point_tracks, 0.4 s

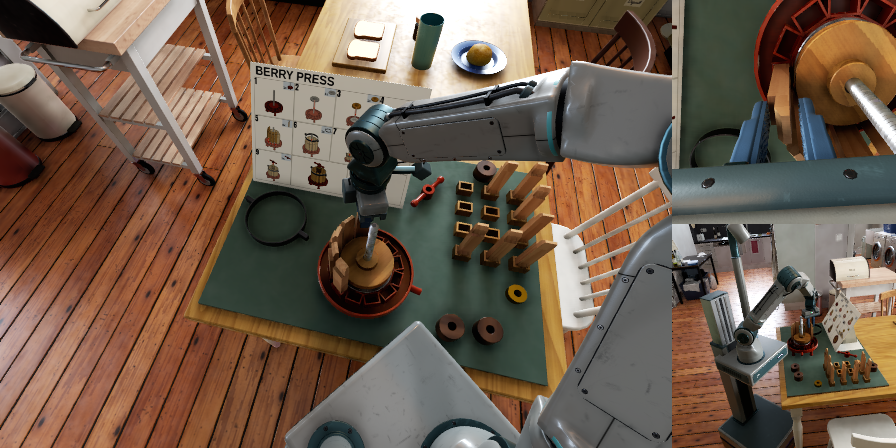R 57 -16 665, 0 49 87, 14 86 -49, 24. Base. Head 52 61. Camera 764, 0 -49 -87
0: (368.3, 179.1, 0.560)
1: (360.9, 206.0, 0.675)
2: (364.7, 224.2, 0.654)
base: (0.000, 0.000, 0.000)
head: (0.911, 1.062)

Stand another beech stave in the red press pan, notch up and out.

0: (371.0, 172.0, 0.544)
1: (362.8, 200.8, 0.659)
2: (366.7, 219.3, 0.638)
